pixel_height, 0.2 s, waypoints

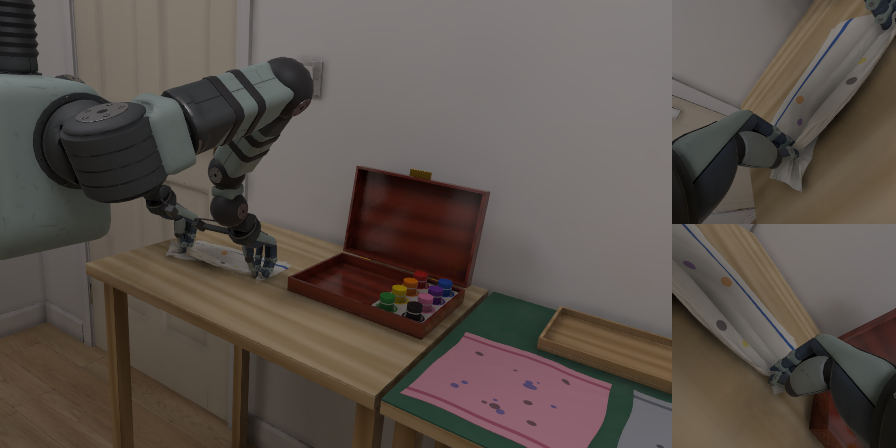R -135 456 1073, 4 100 7, 50 -8 86, 0, tips 12 32 104, 18 43 106, 3 40 105, -11 39 102. L -315 448 1163, 0 100 0, -56 0 -83, 0, tips 13 -36 104, 18 -44 106, 3 -39 106, -10 -38 102. Base. Camera 470, 2 30 95, 100 -8 0

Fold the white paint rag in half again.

R271233088t507541472i497473484m502487491r500501500 L200215090t506459471i496528483m502515491r500500500 B501500500
